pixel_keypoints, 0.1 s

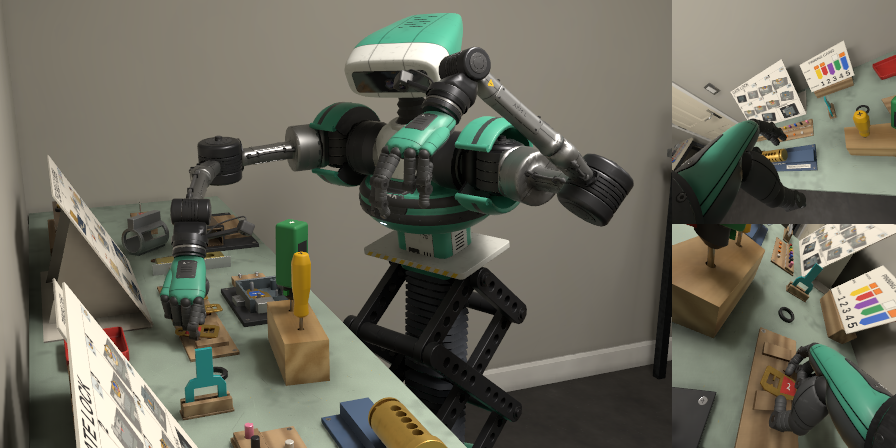R -246 196 1466, 2 94 33, -1 33 -94, 19, tips 16 23 106, 17 70 108, 6 44 65, -10 41 58, -22 41 53. L 97 -30 1193, -4 97 22, 70 -13 70, 82, tips 15 2 124, 24 -95 125, 6 -95 125, -10 -40 66, -22 -39 60. Base. Camera 577, -1 -97 -26

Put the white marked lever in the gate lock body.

R358565505363657494360665504t500502499i501495498m500500499r500500500l500500500 L570345500588462501541474499t500500500m500499500r500500500l500500500 B500500500
